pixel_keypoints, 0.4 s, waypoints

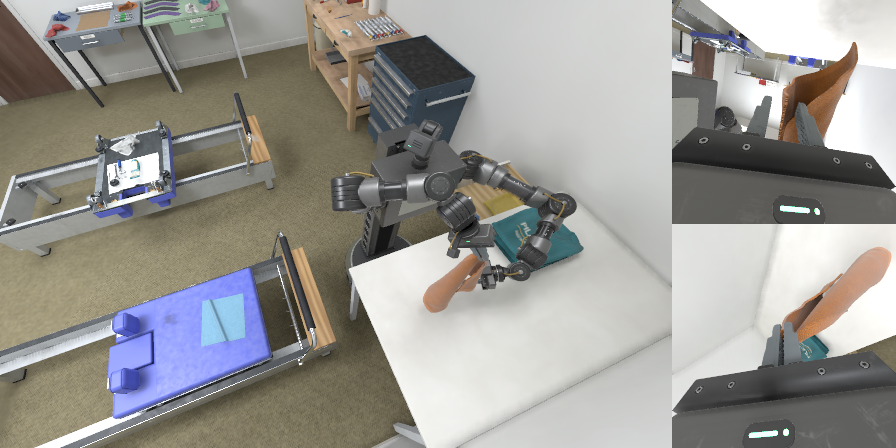R 436 96 831, 60 63 49, -68 8 73, 3. L 517 219 1163, -93 16 33, -5 84 -54, 34. Base. Camera 2081, -2 -54 -84

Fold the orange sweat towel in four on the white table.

R630509500651546496639546504 L646574509 B500500500
